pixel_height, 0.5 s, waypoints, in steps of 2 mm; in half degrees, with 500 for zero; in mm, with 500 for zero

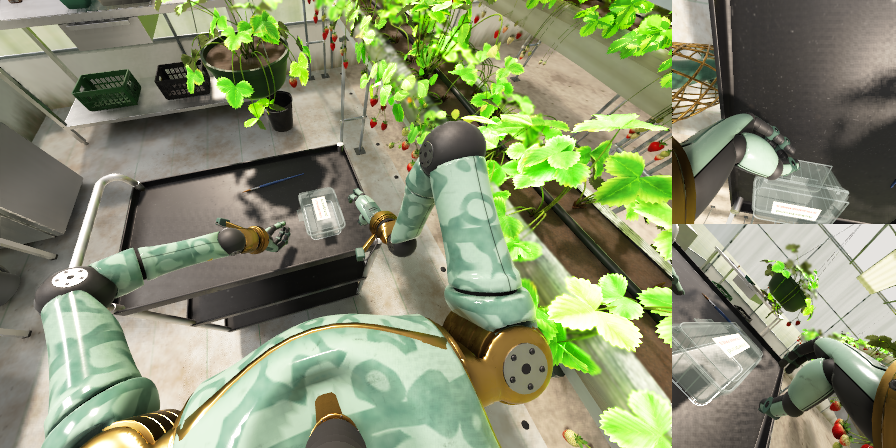R 57 522 333, -18 89 42, -34 -46 82, 48, tips 13 9 105, 18 70 105, 4 70 105. L -151 571 306, 37 35 86, -11 -90 42, 6, tips 13 -30 105, 18 -48 105, 4 -48 105. Camera 1483, 0 87 49, 100 0 0

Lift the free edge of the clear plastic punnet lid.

R355210480499499499501t500500500i500500500 L283227454499500499501t500500499i500500500m500500500
